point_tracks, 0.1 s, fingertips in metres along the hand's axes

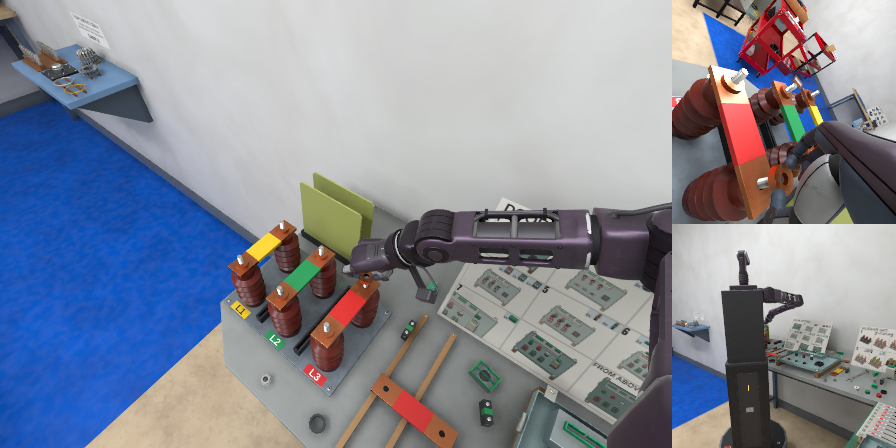R 58 104 635, 3 49 87, -99 -12 10, 13, tips 13 21 91, 14 56 92, 5 38 53, -9 36 47, -18 35 42. Base. Head -9 49. Camera 715, 0 -66 -75
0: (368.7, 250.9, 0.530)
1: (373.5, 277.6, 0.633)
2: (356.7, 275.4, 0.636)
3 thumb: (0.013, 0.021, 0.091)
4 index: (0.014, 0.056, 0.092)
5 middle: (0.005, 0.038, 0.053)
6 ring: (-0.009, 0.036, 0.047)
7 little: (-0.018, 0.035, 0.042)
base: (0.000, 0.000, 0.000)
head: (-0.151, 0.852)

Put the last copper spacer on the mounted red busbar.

0: (368.0, 256.5, 0.541)
1: (369.6, 281.5, 0.645)
2: (359.5, 280.1, 0.647)
3 thumb: (0.014, 0.027, 0.089)
4 index: (0.015, 0.048, 0.089)
